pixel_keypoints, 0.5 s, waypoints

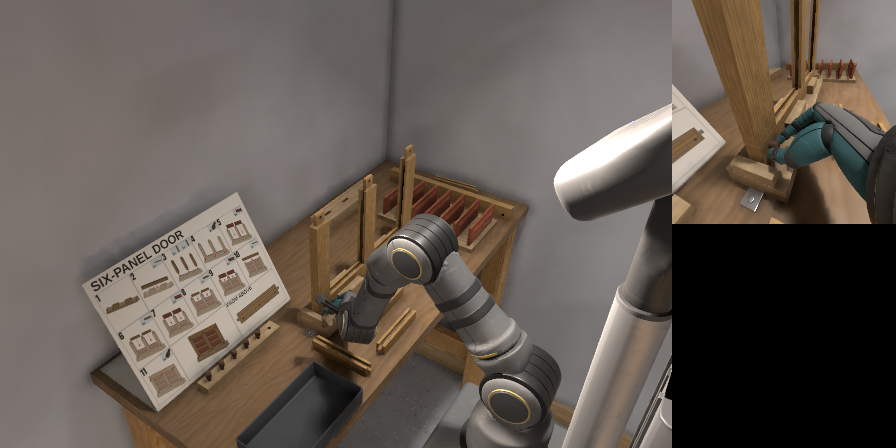R -16 193 1350, -60 29 75, 58 -49 65, 4, tips 14 27 105, 13 50 106, 6 38 53. Base. Camera 979, 0 -83 -56

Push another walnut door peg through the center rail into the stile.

R525607500487629497496616503t499492500i499510500m500499503 B500500500
